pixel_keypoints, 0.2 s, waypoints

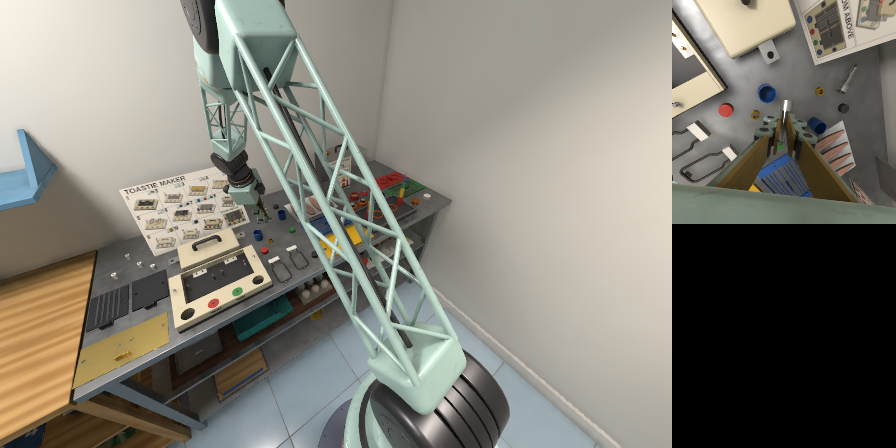R -325 -30 1015, 7 55 83, 1 -83 55, 10. Base. Camera 743, 0 -76 -65

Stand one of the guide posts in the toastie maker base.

R408474466424498476424493468
